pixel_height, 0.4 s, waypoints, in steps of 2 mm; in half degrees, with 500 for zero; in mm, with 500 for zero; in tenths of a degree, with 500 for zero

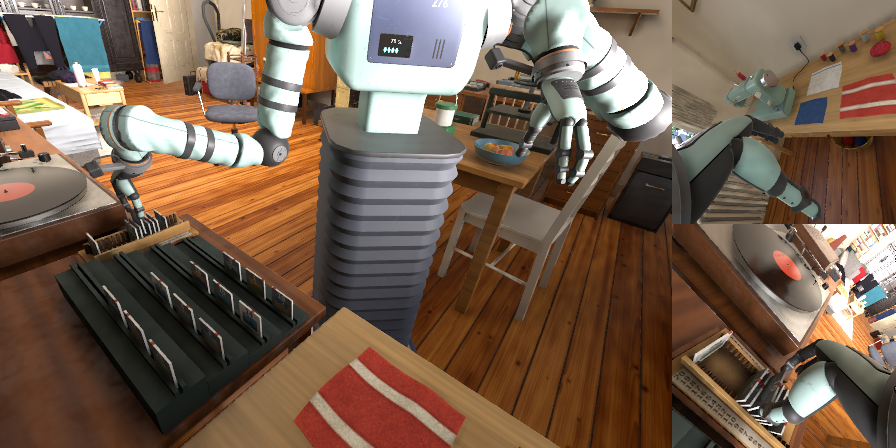R -398 376 613, 13 99 -8, -76 15 63, 30, tips 13 10 104, 13 68 105, 5 38 53. L 313 157 462, 0 100 0, -13 0 99, 81, tips 13 10 103, 18 -89 104, 3 -90 105. Base. Camera 1217, 4 52 85, 100 -7 0

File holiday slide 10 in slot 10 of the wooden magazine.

R134212418506500507485t500508499i500492499m500500501 L540162530500500500500 B500500500
